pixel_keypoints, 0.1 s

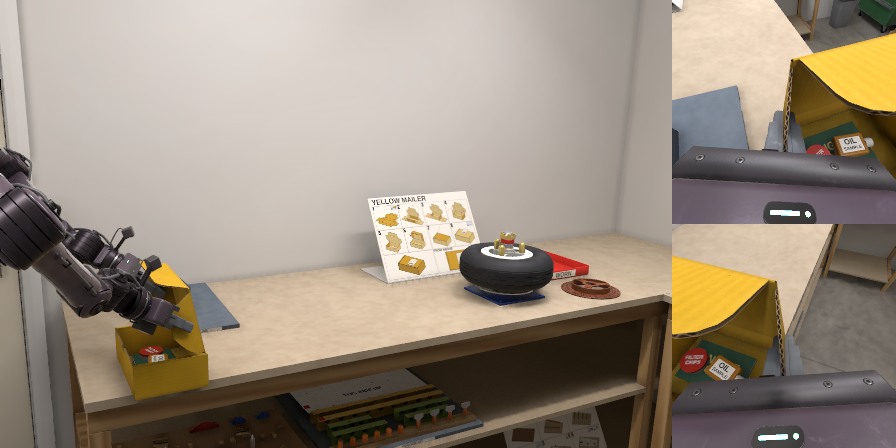R -320 216 1383, 56 44 70, 76 7 -65, 2. L -428 167 1594, 81 54 22, 6 29 -96, 2. Base. Camera 664, 1 -98 -22

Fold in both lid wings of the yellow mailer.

R300623507345650501350652503 L279569490325605500324602495 B500500500
